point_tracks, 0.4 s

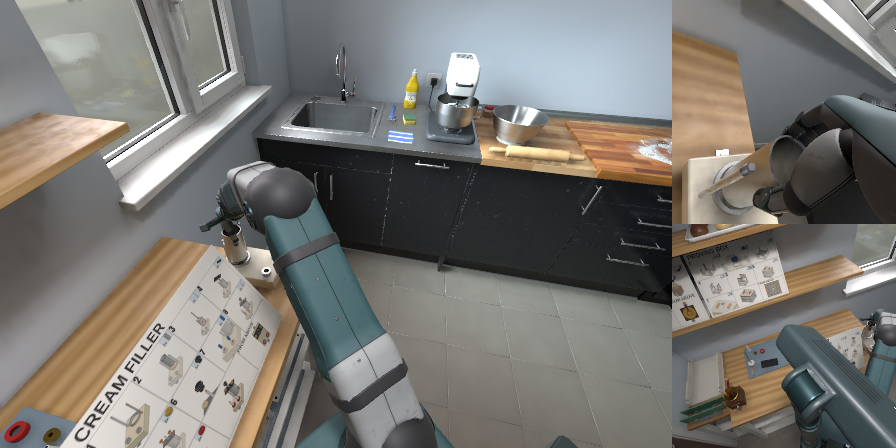R -316 34 945, 0 75 66, -54 -56 63, 49, tips 15 13 124, 21 76 125, 4 77 125. Base. Head -36 42. Camera 805, 0 -75 -67
0: (220.8, 202.9, 0.865)
1: (234.3, 241.1, 0.923)
2: (226.7, 227.9, 0.966)
3: (0.015, 0.013, 0.124)
4: (0.021, 0.076, 0.125)
5: (0.004, 0.077, 0.125)
base: (0.000, 0.000, 0.000)
head: (-0.623, 0.729)

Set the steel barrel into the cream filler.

0: (222.7, 208.7, 0.878)
1: (235.0, 244.4, 0.941)
2: (229.1, 234.0, 0.975)
3: (0.016, 0.034, 0.121)
4: (0.020, 0.063, 0.123)
5: (0.004, 0.069, 0.123)
